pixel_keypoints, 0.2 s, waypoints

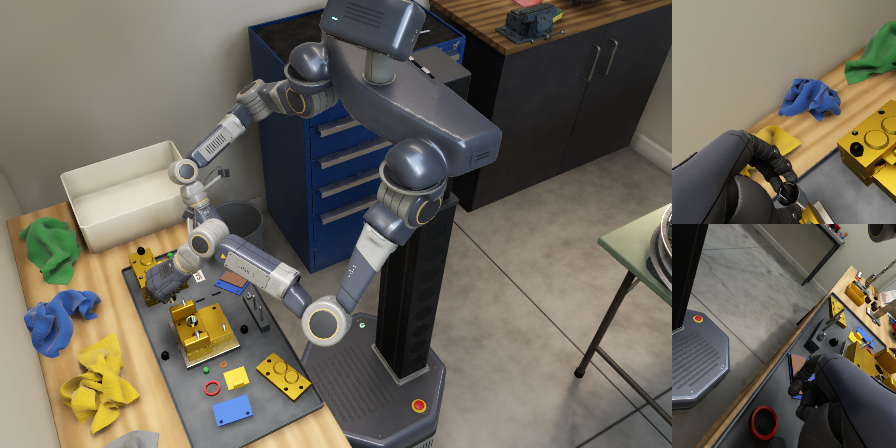R -315 67 1677, 0 71 70, 63 55 -55, 28, tips 16 17 106, 16 77 107, 6 44 74, -10 40 66, -22 39 59. L -391 157 1427, -7 55 83, 95 -22 22, 18, tips 15 -30 124, 24 -62 126, 5 -62 125, -10 -42 57, -21 -41 52. Base. Camera 1272, 0 -71 -71

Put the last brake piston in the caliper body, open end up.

R379488500382529499389541501t500500500i500500500m500500500r500500500l500500500 L335576482350612481340614486t504473489i497516494m500513494r499499499l500500500 B500500500
